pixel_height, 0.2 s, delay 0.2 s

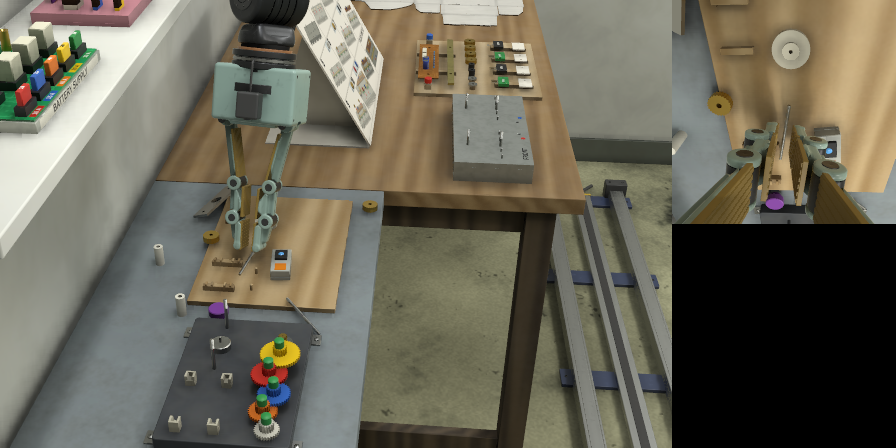R -126 713 1116, -10 93 -36, 97 0 -26, 14. Base. Camera 759, 0 53 85, 100 0 0

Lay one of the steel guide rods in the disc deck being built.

R251240032500500500500 B500500500
